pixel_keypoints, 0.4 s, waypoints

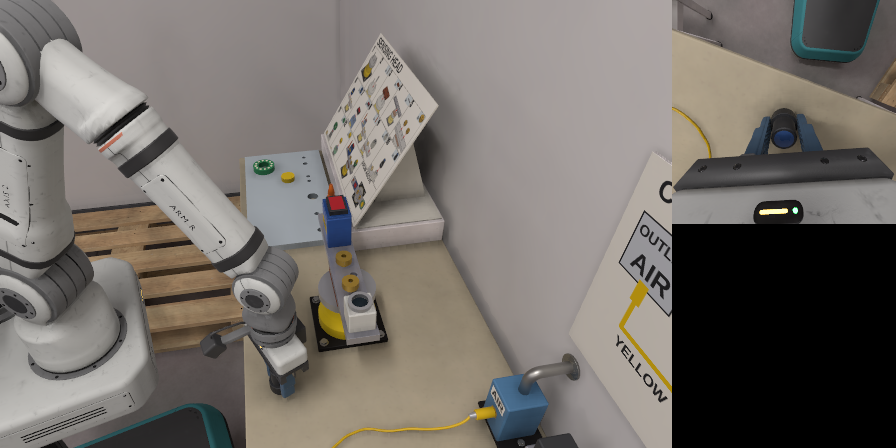R -88 247 755, 1 78 63, -57 -51 64, 34. Camera 673, -2 -78 -63

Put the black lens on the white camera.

R439618453451703472444690443
